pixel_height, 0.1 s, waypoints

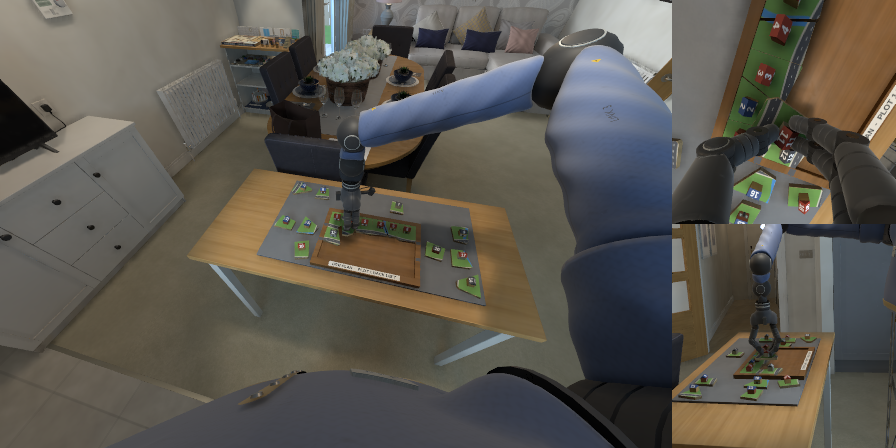R 49 665 563, 1 100 0, 10 0 -99, 13, tips 0 -17 176, 15 15 176, -15 21 178. Base. Camera 761, 0 77 64, 100 0 0

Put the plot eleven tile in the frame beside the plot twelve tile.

R347228075498493500487t500505498i500499499m500492497 B500501500
